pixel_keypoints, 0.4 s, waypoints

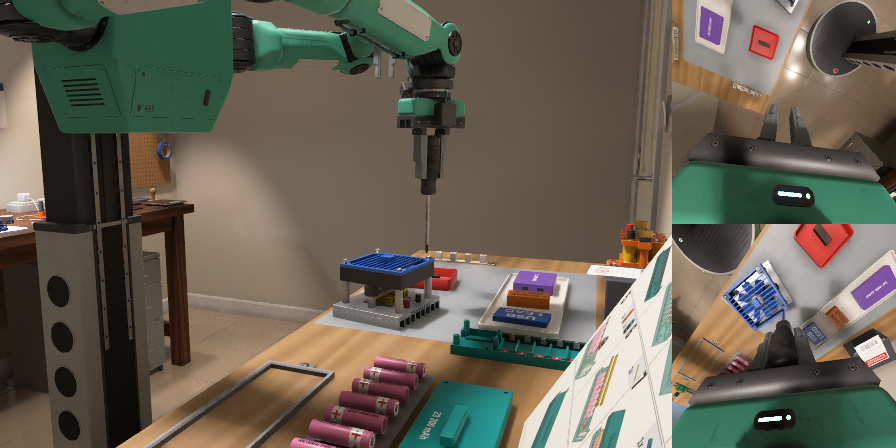R 161 -90 986, -1 99 15, 86 -7 51, 29. L 106 -326 1239, 0 99 14, -98 -2 18, 18. Base. Camera 309, -1 -99 -15

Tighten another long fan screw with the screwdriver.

R594314499593421502592420497 L548189500 B500499500
